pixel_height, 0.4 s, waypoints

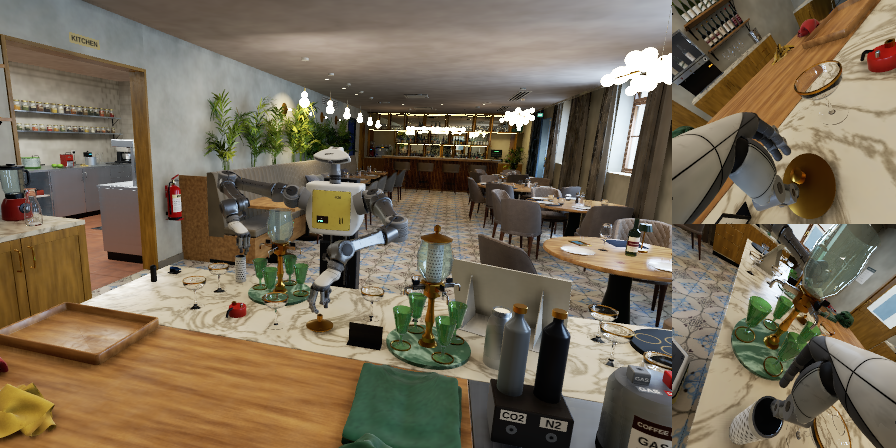R -434 543 1876, 0 100 0, 69 0 -72, 11, tips 15 31 134, 16 69 135, 7 47 80, -11 44 72. L -41 618 1410, 0 100 -1, 63 0 78, 42, tips 14 -21 134, 26 -79 135, 7 -80 135, -11 -43 71. Base. Camera 702, 1 21 98, 100 -3 0

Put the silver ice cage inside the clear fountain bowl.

R242252149500500501501t500500500i500501500m500501500r500500499 L319308074501500500501t500500501r500500500 B500500500
